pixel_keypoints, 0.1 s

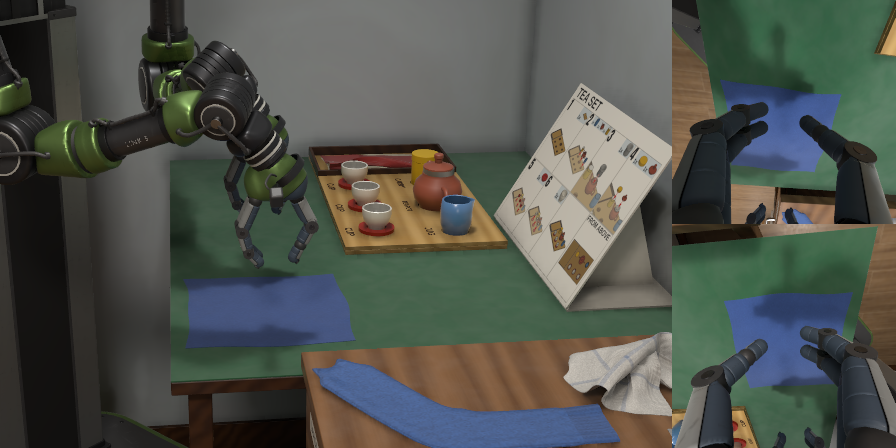R -88 43 1633, -2 93 36, -99 4 -15, 36, tips 0 -27 146, 12 26 147, -12 25 147. L -123 -30 1822, -2 93 36, 99 -4 15, 34, tips 0 26 145, 12 -25 146, -12 -25 146. Base. Camera 763, 2 -93 -36

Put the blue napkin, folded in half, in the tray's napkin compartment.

R439427500456541500421543500t500500500i500500499m500501501 L424366500443470500407472500t500500500i500500500m500500500 B497500480
